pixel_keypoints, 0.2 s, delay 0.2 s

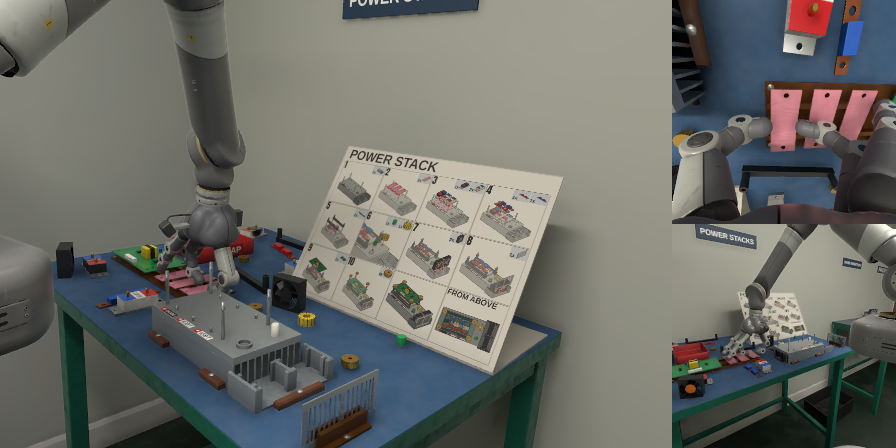R -249 123 1030, -15 94 32, -69 -33 65, 28, tips 0 -27 158, 30 117 163, 0 25 160, -30 117 163. Base. Camera 391, 6 -97 -24

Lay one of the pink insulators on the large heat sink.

R375501496376595498365582495t500500499i500498501m500498499r500498501 B500500500
